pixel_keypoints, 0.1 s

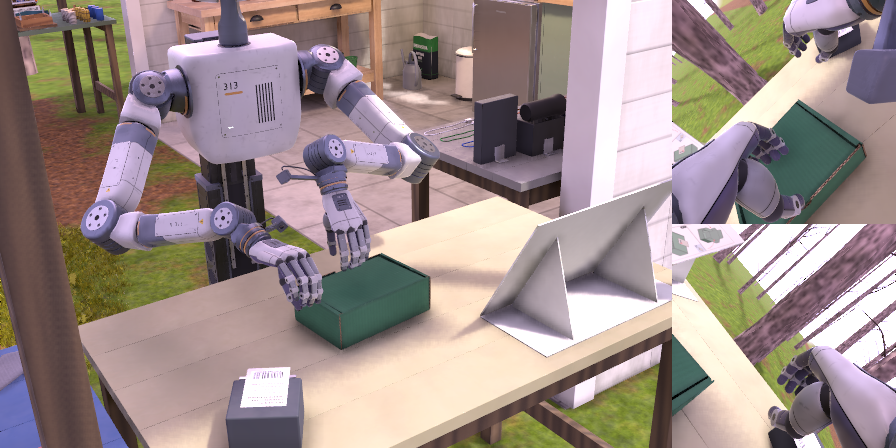R -57 143 1518, 34 94 -11, 67 -32 -67, 28, tips 15 26 124, 21 70 125, 4 67 125, -13 67 122, -28 69 109. L 8 70 1716, 2 90 45, -40 -40 82, 54, tips 15 -12 125, 21 -81 125, 4 -81 125, -12 -83 122, -27 -85 109. Base. Camera 880, -5 -91 -40

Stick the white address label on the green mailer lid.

R438538506454630492464619493t500505499i500500499m500498500l500500500 L511465497507529499518554494t500500500i500499500m500499500r500500500l500500500 B500500500
